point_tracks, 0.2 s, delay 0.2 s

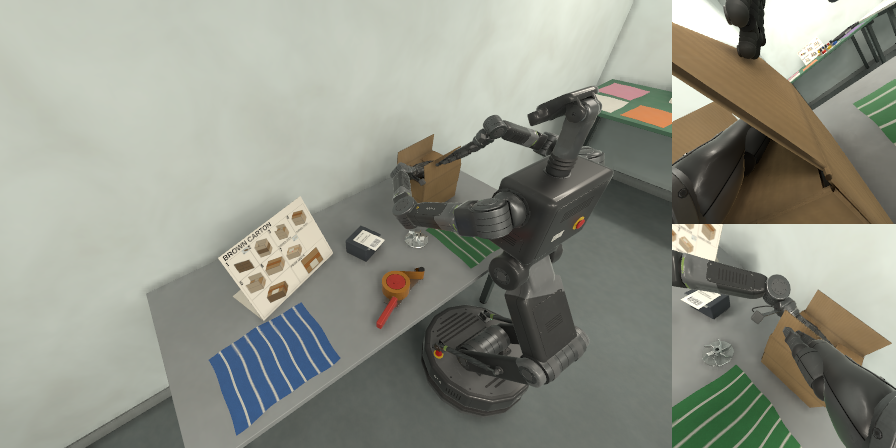R 532 -222 1392, 3 90 44, -80 -24 55, 29, tips 56 104 75, 27 144 97, 5 152 104, -18 145 98, -40 123 85. L 447 -210 1596, 41 46 79, -66 75 -9, 28, tips 56 -104 74, 26 -143 97, 4 -151 105, -17 -145 97, -39 -121 88. Base. Camera 1876, -8 -74 -67
0: (462.6, 143.3, 1.339)
1: (464.5, 172.3, 1.378)
2: (452.9, 170.5, 1.405)
3: (0.056, 0.104, 0.075)
4: (0.027, 0.144, 0.097)
5: (0.005, 0.152, 0.104)
6: (-0.018, 0.145, 0.098)
7: (-0.040, 0.123, 0.085)
10: (420.6, 165.9, 1.502)
11: (422.5, 184.0, 1.594)
12: (428.7, 176.8, 1.598)
13: (0.056, -0.104, 0.074)
14: (0.026, -0.143, 0.097)
15: (0.004, -0.151, 0.105)
16: (-0.017, -0.145, 0.097)
17: (-0.039, -0.121, 0.088)
base: (0.000, 0.000, 0.000)

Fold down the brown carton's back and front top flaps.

0: (461.0, 145.6, 1.351)
1: (461.6, 174.1, 1.397)
2: (449.8, 171.6, 1.423)
3: (0.056, 0.103, 0.075)
4: (0.027, 0.143, 0.098)
5: (0.003, 0.157, 0.094)
6: (-0.017, 0.145, 0.097)
10: (420.8, 166.5, 1.503)
11: (422.7, 184.4, 1.596)
12: (429.0, 177.2, 1.600)
15: (0.005, -0.152, 0.103)
16: (-0.018, -0.144, 0.098)
17: (-0.040, -0.123, 0.085)
